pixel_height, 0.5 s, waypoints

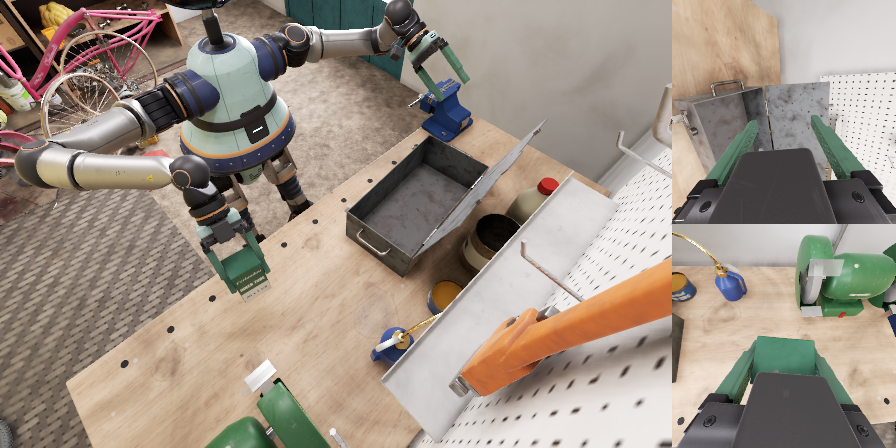R -180 616 276, 36 77 -53, -82 0 -57, 64. L 297 522 762, 63 53 -57, 40 -85 -36, 78. Camera 838, 0 84 55, 100 1 0

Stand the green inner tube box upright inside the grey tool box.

R326225250500487499495 L451087316
